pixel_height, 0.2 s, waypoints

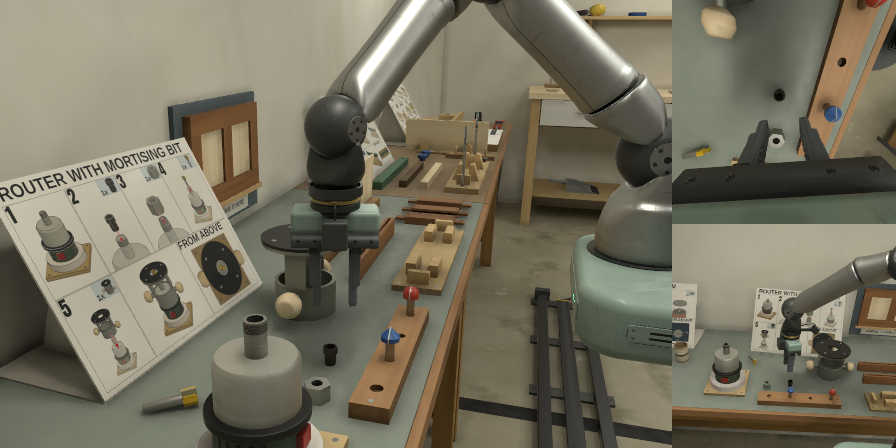R 0 329 772, 0 100 0, 100 0 -1, 36. Camera 440, 0 29 96, 100 0 0

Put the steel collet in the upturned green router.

R330310082500476500500
